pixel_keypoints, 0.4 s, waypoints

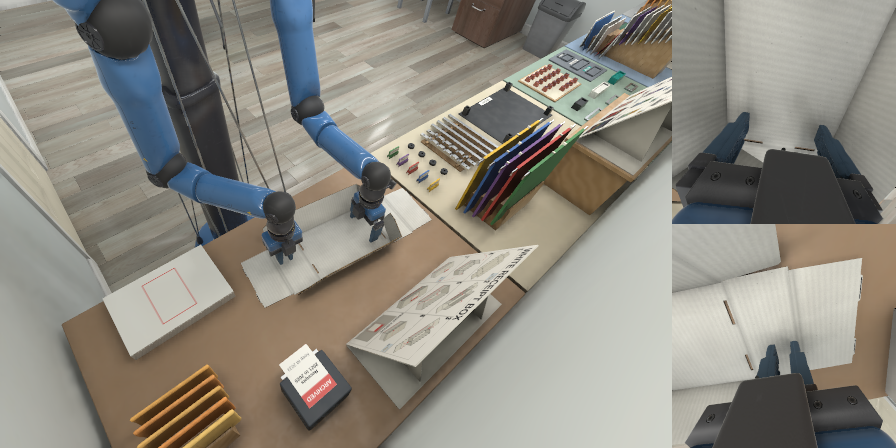R -146 92 1000, -7 58 81, -84 40 -36, 19. L 87 5 1099, -7 58 81, -54 -71 45, 94. Base. Camera 914, 7 -58 -81

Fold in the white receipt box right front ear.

R415481515423516510417521517 L532472517516488516537526516 B500500500
